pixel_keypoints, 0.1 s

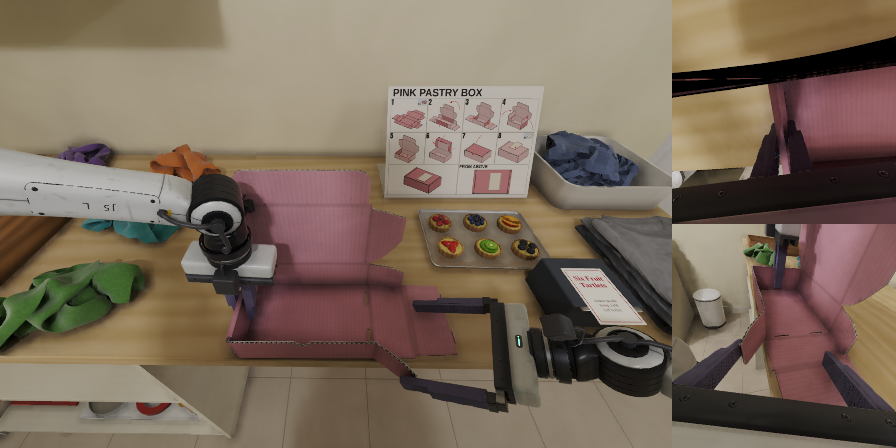R 136 200 473, -83 14 54, 33 -65 68, 128. L -171 162 524, -9 72 69, 100 6 6, 13. Base. Camera 505, 0 -73 -68

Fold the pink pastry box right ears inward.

R649649562566698570582592553 L400575516416632512402630512 B500500500
